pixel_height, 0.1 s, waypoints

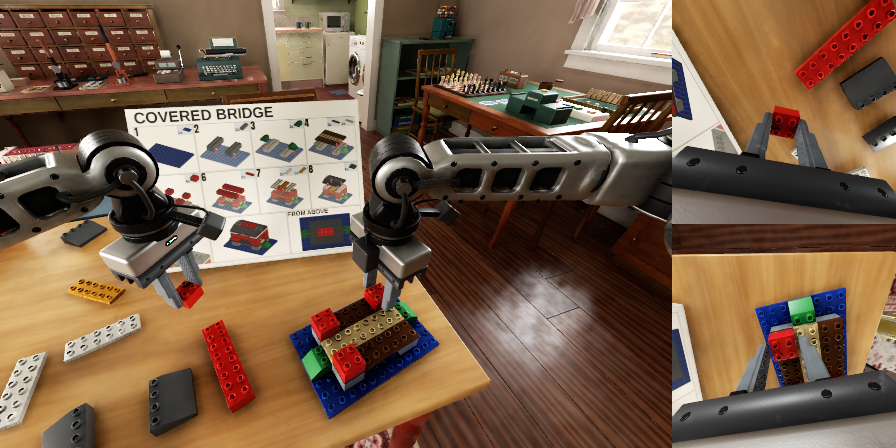R 67 348 277, -1 100 0, 51 0 -86, 38. L -233 340 273, 0 100 -1, -35 -1 -94, 30. Base. Camera 406, 0 62 79, 100 0 0

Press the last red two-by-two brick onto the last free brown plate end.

R380276089500500500500 L195250106500502500470 B500500500
